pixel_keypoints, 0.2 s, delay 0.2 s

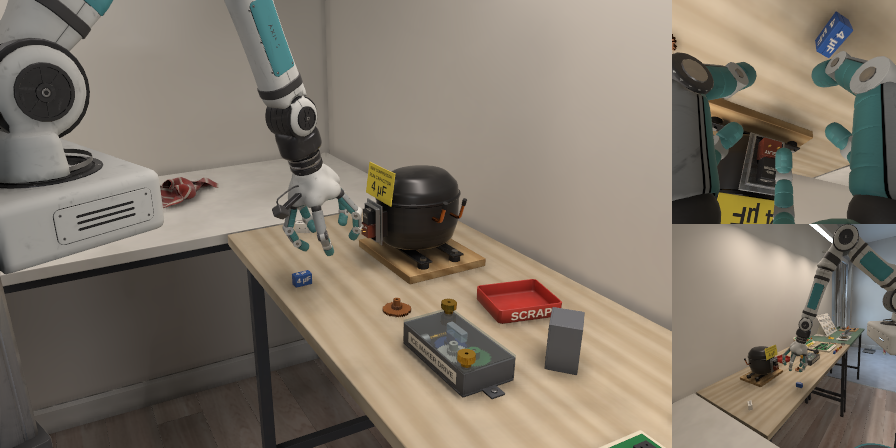R -15 20 1191, 24 81 53, -4 -54 84, 82, tips 0 -49 146, 47 -15 147, 29 40 146, -29 40 147, -47 -15 147. Base. Camera 550, -3 -93 -36

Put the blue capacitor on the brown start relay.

R469441503484545485463515491t500500500i500500500m500499500r501500500l501500500 B500500500
